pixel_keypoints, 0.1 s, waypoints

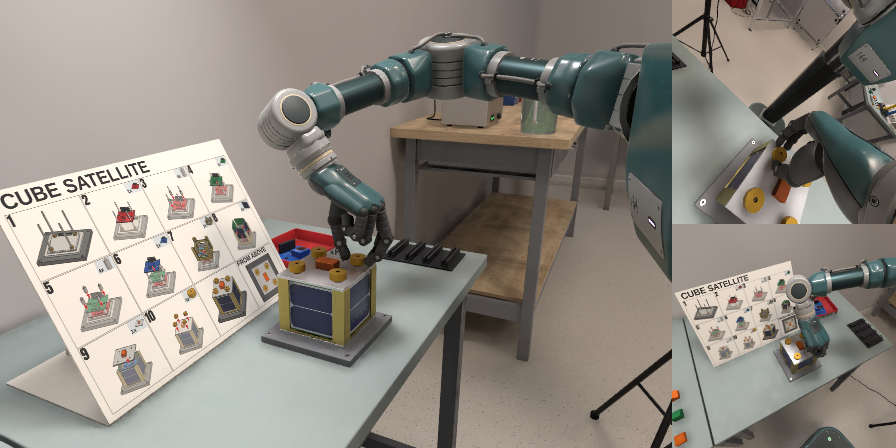R 33 44 813, -1 95 30, 95 10 -29, 23, tips 15 28 124, 24 66 126, 6 67 125, -9 41 59, -21 40 53. Base. Camera 420, -1 -95 -31

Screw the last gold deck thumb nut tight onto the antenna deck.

R522425499505543489535541512t499499500i500501500m500500500r500499503l500500503 B500500500
